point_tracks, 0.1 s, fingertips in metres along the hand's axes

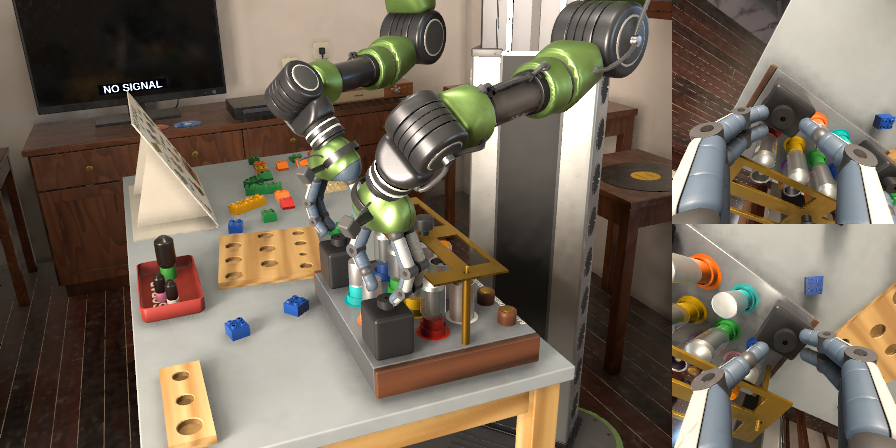R 6 5 1103, 6 92 38, -83 -16 53, 34, tips 0 -26 146, 12 25 147, -12 25 146. L 68 84 898, 6 92 38, -72 -22 66, 33, tips 0 26 145, 12 -25 146, -12 -25 146. Base. Camera 570, -6 -92 -38
0: (333.7, 157.0, 1.058)
1: (351.9, 228.6, 1.089)
2: (325.0, 223.4, 1.117)
3 thumb: (0.000, -0.026, 0.146)
4 index: (0.012, 0.025, 0.147)
5 middle: (-0.012, 0.025, 0.146)
10: (381.7, 202.4, 0.853)
11: (370.2, 279.4, 0.916)
12: (400.4, 290.3, 0.881)
13 thumb: (0.000, 0.026, 0.145)
14 index: (0.012, -0.025, 0.146)
15 middle: (-0.012, -0.025, 0.146)
base: (0.000, 0.000, 0.000)

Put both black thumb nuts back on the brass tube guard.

0: (334.1, 165.0, 1.063)
1: (350.0, 235.6, 1.096)
2: (327.4, 231.1, 1.120)
3 thumb: (0.000, -0.020, 0.146)
4 index: (0.012, 0.021, 0.147)
5 middle: (-0.012, 0.021, 0.146)
10: (382.3, 212.2, 0.858)
11: (372.6, 289.0, 0.918)
12: (398.5, 298.7, 0.888)
13 thumb: (0.000, 0.021, 0.145)
14 index: (0.012, -0.021, 0.146)
15 middle: (-0.012, -0.021, 0.146)
